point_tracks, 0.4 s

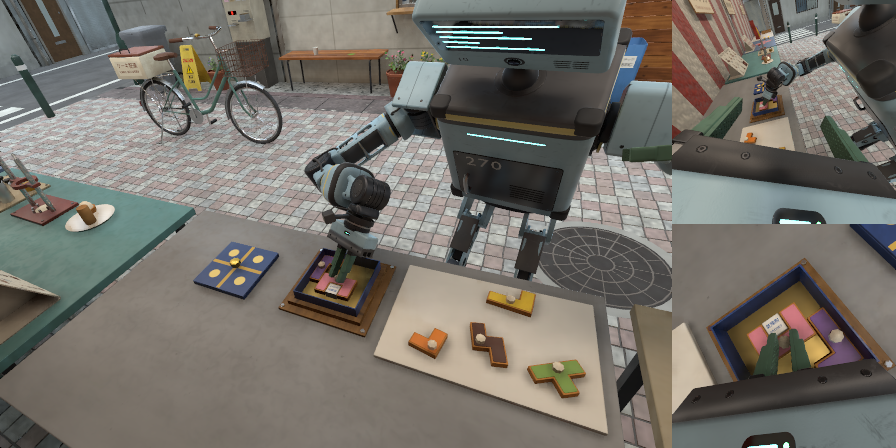R 4 121 840, -35 92 19, -66 -39 64, 16. L 471 -109 557, -82 -3 57, 56 -16 81, 110. Camera 651, -11 -79 -61
0: (354.9, 227.7, 0.818)
1: (341.8, 277.7, 0.829)
2: (331.6, 270.3, 0.852)
10: (747.6, 146.4, 0.489)
11: (629.8, 153.6, 0.610)
12: (640.1, 153.5, 0.505)

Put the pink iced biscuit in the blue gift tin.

0: (355.1, 229.8, 0.822)
1: (341.5, 279.2, 0.834)
2: (332.3, 272.5, 0.855)
